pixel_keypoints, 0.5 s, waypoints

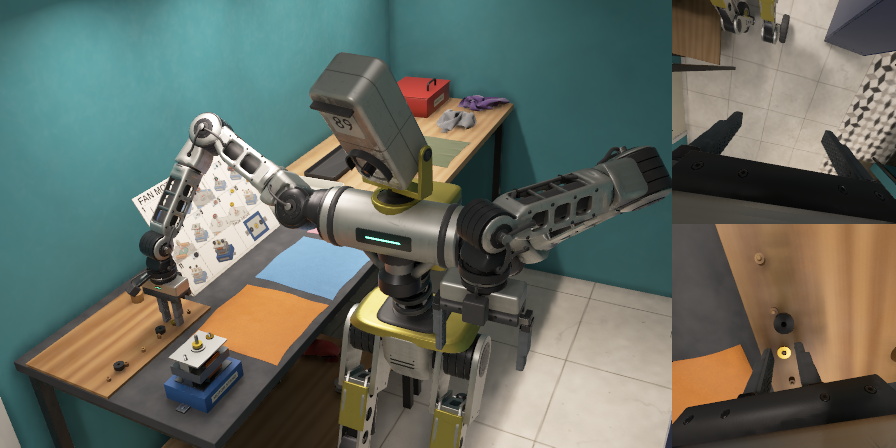R -402 233 1613, 6 88 47, -88 -18 45, 30. L 213 186 967, 7 88 47, 88 17 -44, 110. Base. Camera 970, -7 -88 -47

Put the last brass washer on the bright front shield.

R328579501344643502331637500 L645585500 B500500500
